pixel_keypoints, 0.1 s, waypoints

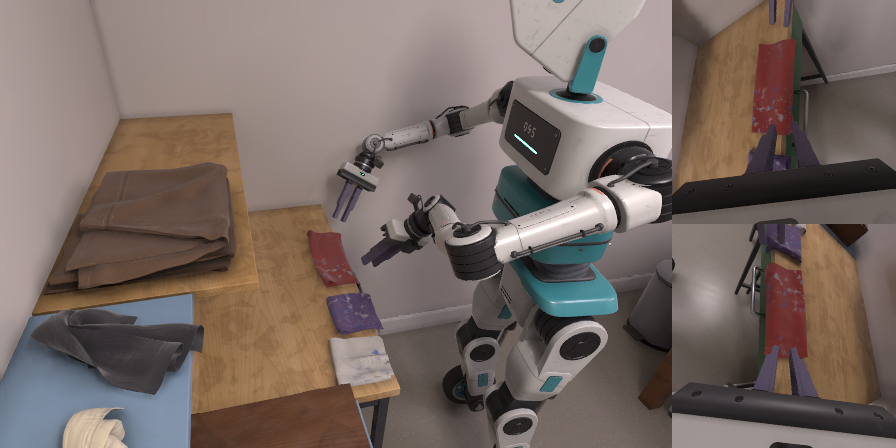R 13 -24 1397, -42 91 -4, -85 -41 -34, 20. L 98 102 1207, -59 52 62, 78 18 60, 28. Base. Camera 1575, 3 -83 -55

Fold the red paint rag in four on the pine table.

R516435495507490493497482497 L564519495543550502528552495 B500500500
